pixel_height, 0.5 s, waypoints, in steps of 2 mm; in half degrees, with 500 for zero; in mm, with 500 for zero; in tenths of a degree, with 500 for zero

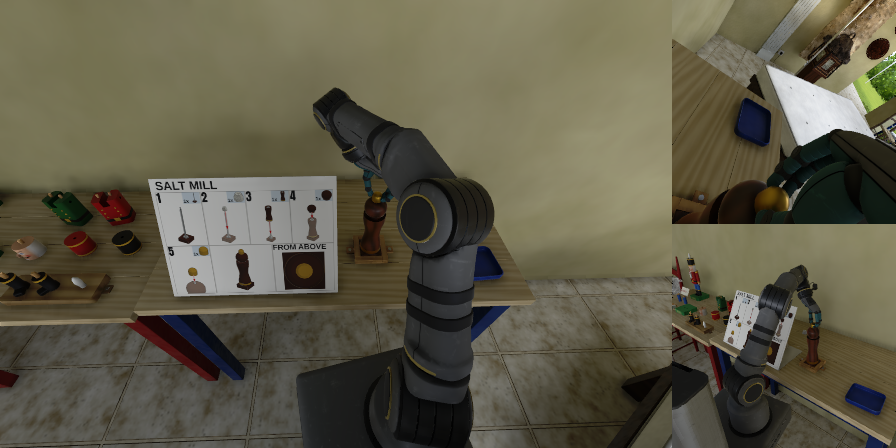R 98 427 481, 0 100 0, 92 0 -39, 18, tips 13 23 104, 20 54 105, 5 55 105. Base. Camera 1446, 0 74 67, 100 0 0

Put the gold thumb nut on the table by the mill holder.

R376193510500416501485t501509498i499495499m500495499
